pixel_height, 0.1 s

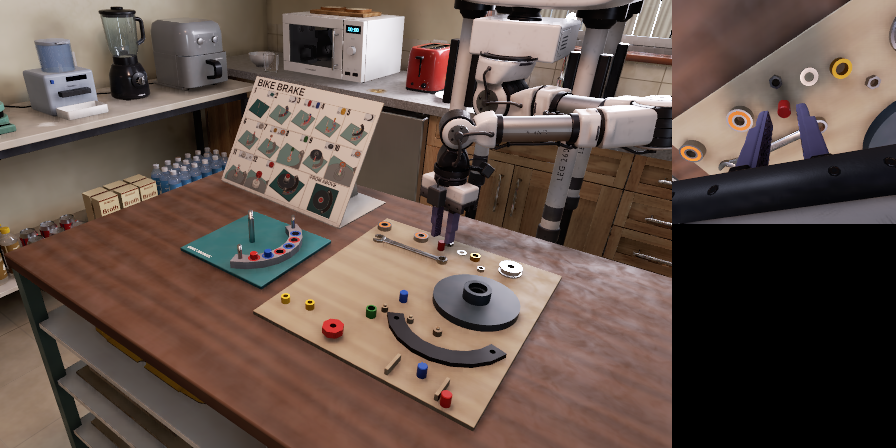R 236 489 899, 1 100 0, 58 0 -81, 27. Base. Camera 536, 1 46 89, 100 -2 0

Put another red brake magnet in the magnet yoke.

R441237036
